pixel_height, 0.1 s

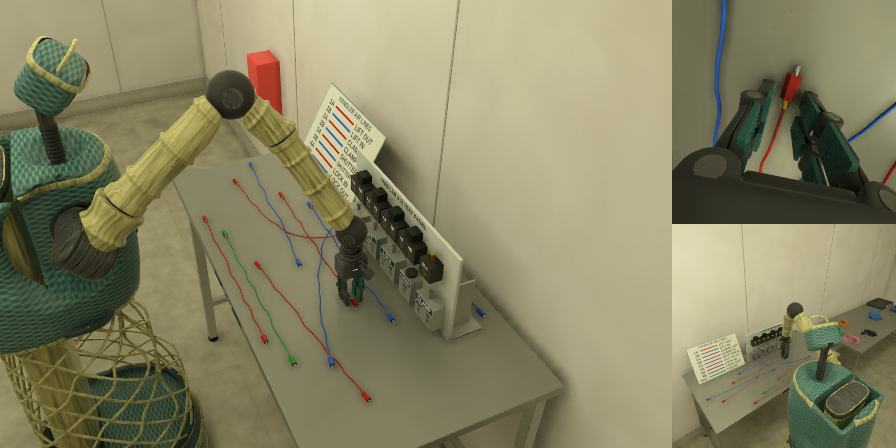R 42 1350 1406, 0 100 0, -91 0 -42, 29. Base. Camera 1368, 0 61 79, 100 0 0

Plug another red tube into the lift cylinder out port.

R349293018500501500490 B500500500
